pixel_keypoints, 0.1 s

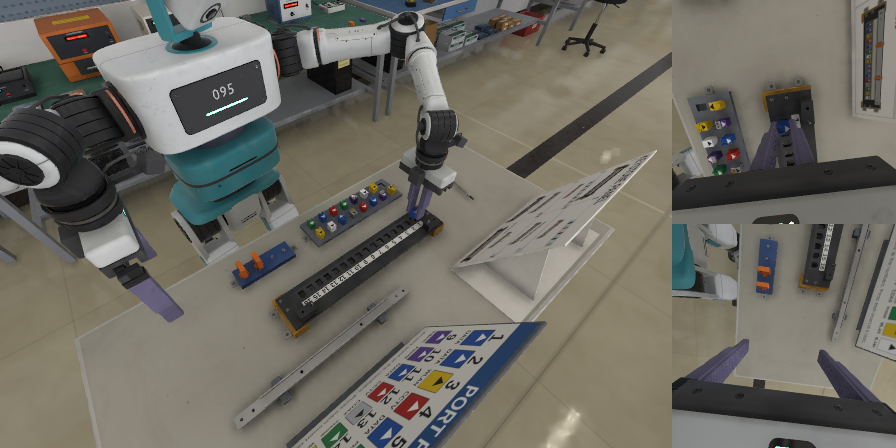R -291 94 492, 1 65 76, 61 60 -52, 128. L 217 -36 819, 2 65 76, 61 60 -52, 21. Base. Camera 679, -1 -65 -76

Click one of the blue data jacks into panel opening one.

R282516500 L587431505580484511574478498 B500500500
